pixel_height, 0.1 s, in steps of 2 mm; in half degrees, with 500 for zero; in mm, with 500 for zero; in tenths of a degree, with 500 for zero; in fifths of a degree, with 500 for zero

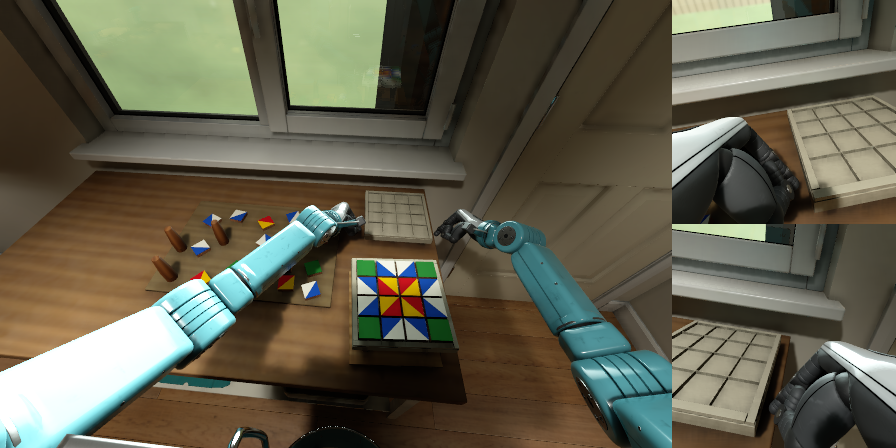R 286 572 476, -53 83 19, 29 -4 96, 0, tips 21 44 80, 17 48 124, 6 43 74. L 61 572 496, 55 83 10, 12 3 -99, 0, tips 21 -44 80, 18 -48 125, 6 -43 74. Base. Head 5 48. Camera 1381, 0 74 67, 100 0 0

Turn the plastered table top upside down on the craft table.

R433234402500500500500t500500500i500500501m499500500 L360229402500500500500t501499501i500500500m500500500 B500500500
